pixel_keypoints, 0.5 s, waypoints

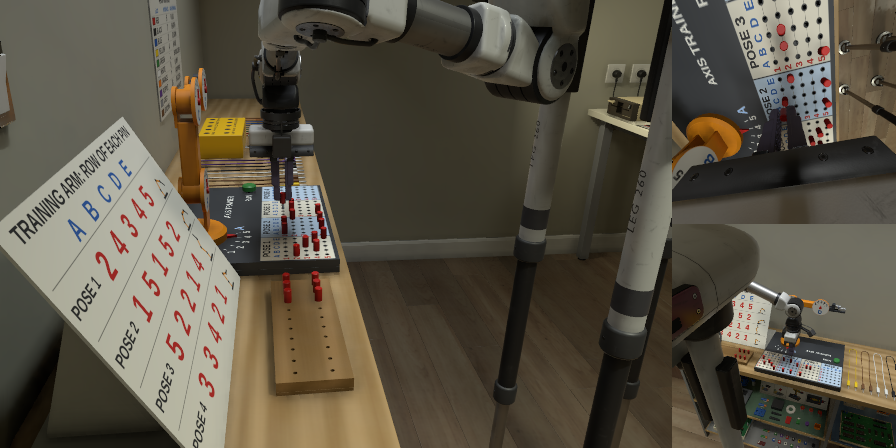R -97 -57 1045, -1 93 37, 99 -3 11, 10. Camera 430, 1 -93 -37

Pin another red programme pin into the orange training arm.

R444343593440432590450432589
